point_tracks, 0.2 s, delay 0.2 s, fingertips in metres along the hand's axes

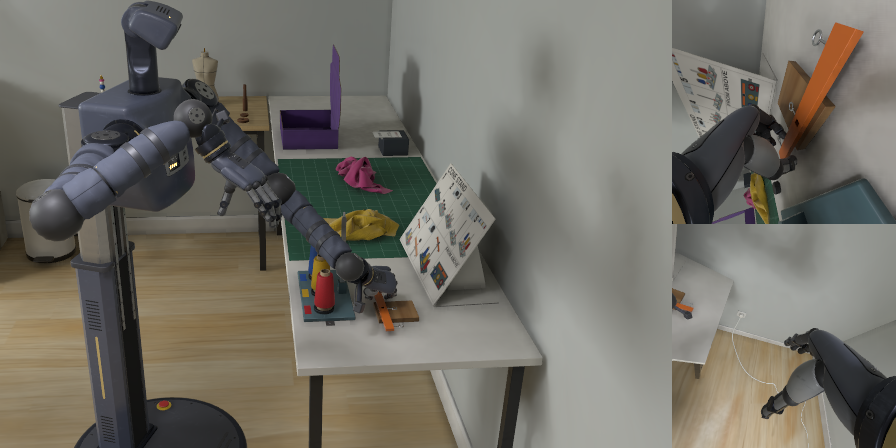R -176 -20 1579, -2 91 42, 96 13 -23, 96, tips 15 -12 123, 21 106 124, 4 106 125, -13 107 122, -28 104 102. L 119 202 2172, -11 42 90, -99 3 -13, 18, tips 15 -24 124, 15 -70 125, 6 -44 74, -10 -40 66, -21 -39 60. Base. Camera 1903, 2 -91 -42
0: (246.6, 157.5, 1.528)
1: (221.4, 209.6, 1.592)
2: (275.2, 217.0, 1.565)
3 thumb: (0.015, -0.012, 0.123)
4 index: (0.021, 0.106, 0.124)
5 middle: (0.004, 0.106, 0.125)
6 ring: (-0.013, 0.107, 0.122)
7 little: (-0.028, 0.104, 0.102)
10: (384.8, 280.3, 2.064)
11: (371.0, 295.8, 2.170)
12: (384.3, 295.3, 2.175)
13 thumb: (0.015, -0.024, 0.124)
14 index: (0.015, -0.070, 0.125)
15 middle: (0.006, -0.044, 0.074)
16 ring: (-0.010, -0.040, 0.066)
17 little: (-0.021, -0.039, 0.060)
base: (0.000, 0.000, 0.000)

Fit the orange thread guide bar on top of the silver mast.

0: (246.6, 157.4, 1.528)
1: (221.4, 209.6, 1.592)
2: (275.2, 217.0, 1.565)
10: (384.8, 280.3, 2.065)
11: (372.2, 295.7, 2.171)
12: (383.1, 295.3, 2.175)
13 thumb: (0.015, -0.028, 0.124)
14 index: (0.015, -0.065, 0.125)
16 ring: (-0.010, -0.040, 0.067)
17 little: (-0.021, -0.039, 0.059)
